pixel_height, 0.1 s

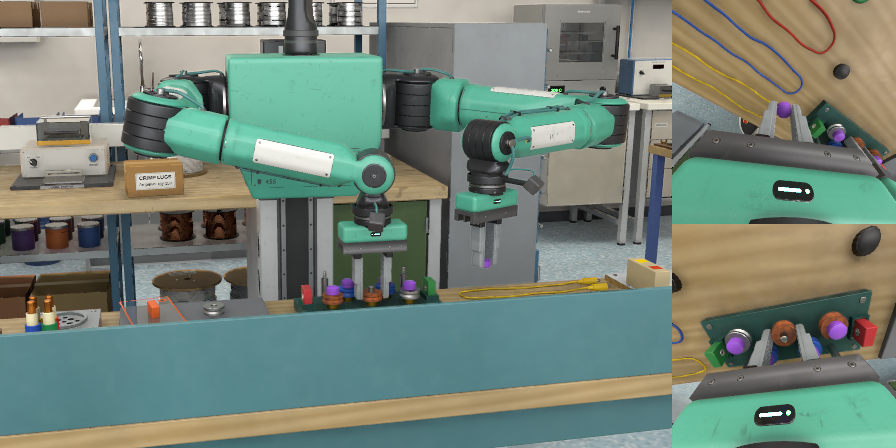R 60 457 1448, 0 100 0, -98 0 -21, 35. L 260 412 1492, 0 100 0, -79 0 -62, 21. Base. Camera 500, 0 23 97, 100 0 0

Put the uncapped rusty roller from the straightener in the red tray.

R371288046500500500465 L483258088500500500479 B500500500
